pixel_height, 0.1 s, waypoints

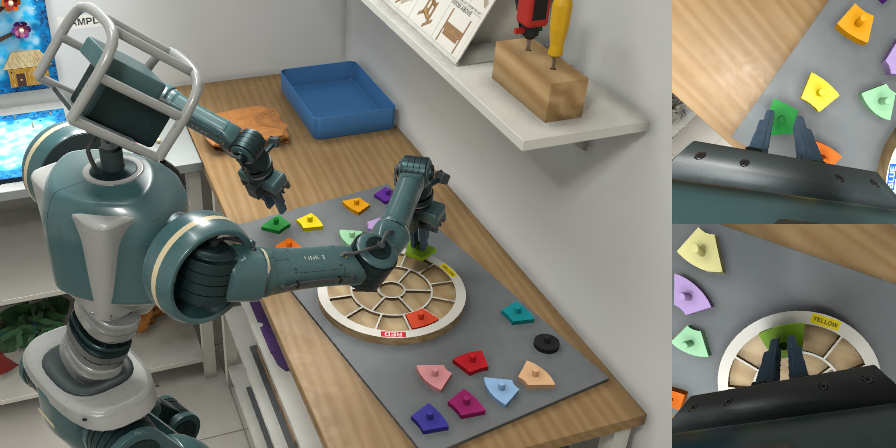R 195 1096 1595, 11 98 19, 86 0 -52, 11. L -129 1109 1764, 24 92 31, 79 0 -62, 28. Base. Camera 1179, 1 55 84, 100 -1 0

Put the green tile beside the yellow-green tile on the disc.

R418244078501501500489 L274206065500499500500
